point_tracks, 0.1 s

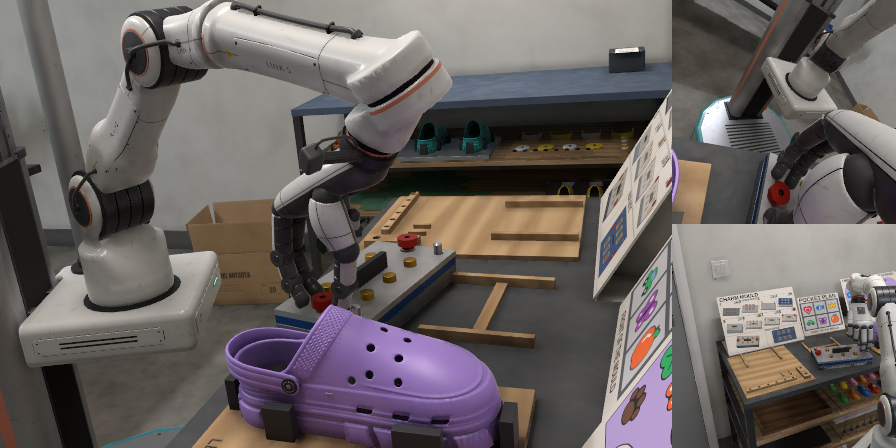R -15 86 884, 11 94 31, -67 -16 72, 34, tips 20 39 177, 34 95 178, 9 95 178, -14 57 88, -31 56 81. Base. Camera 1224, -11 -94 -31
0: (310.9, 199.2, 0.846)
1: (337.5, 298.6, 0.864)
2: (307.9, 288.3, 0.903)
3: (0.020, 0.039, 0.177)
4: (0.034, 0.095, 0.178)
5: (0.009, 0.095, 0.178)
6: (-0.014, 0.057, 0.088)
7: (-0.031, 0.056, 0.081)
base: (0.000, 0.000, 0.000)

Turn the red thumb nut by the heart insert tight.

0: (306.8, 189.1, 0.845)
1: (336.8, 288.3, 0.861)
2: (305.1, 281.0, 0.898)
3: (0.021, 0.039, 0.176)
6: (-0.014, 0.057, 0.091)
7: (-0.031, 0.056, 0.084)
